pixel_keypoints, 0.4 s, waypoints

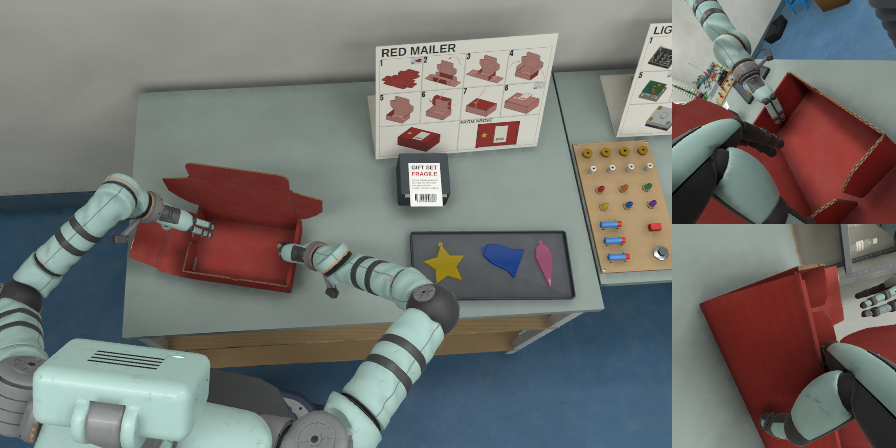R -98 61 1441, -3 -13 99, -99 -13 -4, 13, tips 12 25 104, 17 51 104, 4 51 105. L -330 12 1348, 1 22 97, -99 -14 4, 81, tips 13 10 103, 18 -89 104, 3 -90 105. Base. Camera 1395, 1 -36 -93

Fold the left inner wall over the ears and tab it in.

R458550503468539503451535503t500500500i500503501m500504500 L285463509293493506325498500t499487501i500517501m500515500 B500500500
